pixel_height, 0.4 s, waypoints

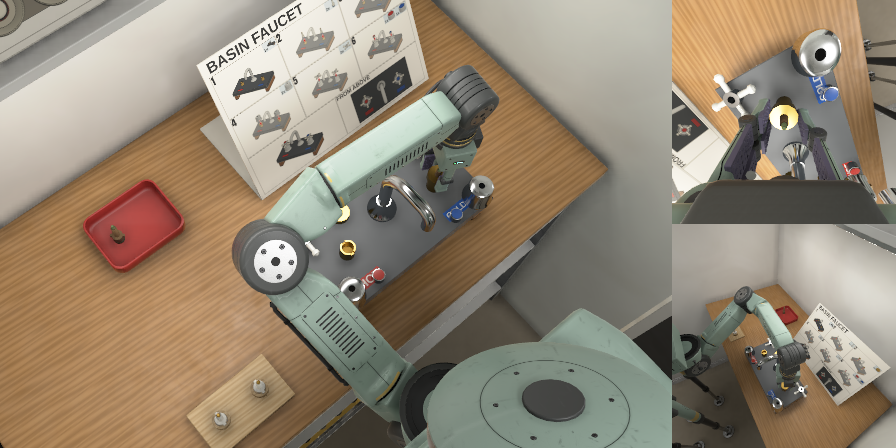R 234 1205 596, 0 100 0, 23 0 -97, 34. Base. Camera 1328, 4 92 38, 100 -5 0

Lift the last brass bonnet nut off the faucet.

R438158172500514500490 B500500500
